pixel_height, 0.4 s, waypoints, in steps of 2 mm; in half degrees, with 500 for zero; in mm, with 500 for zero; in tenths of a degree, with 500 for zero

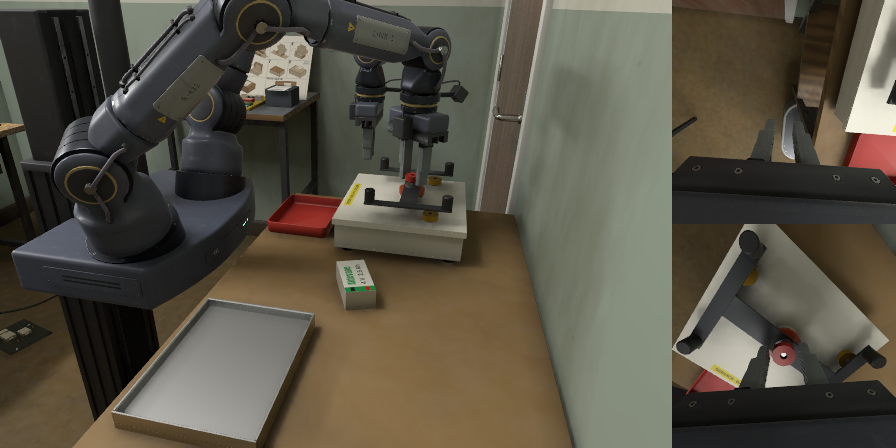R 147 289 832, 0 100 0, 53 0 -85, 36. L 79 314 1063, 0 100 0, -23 0 -97, 22. Base. Camera 1254, 0 43 90, 100 -1 0

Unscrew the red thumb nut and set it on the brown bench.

R412174483500602500500 B500500500
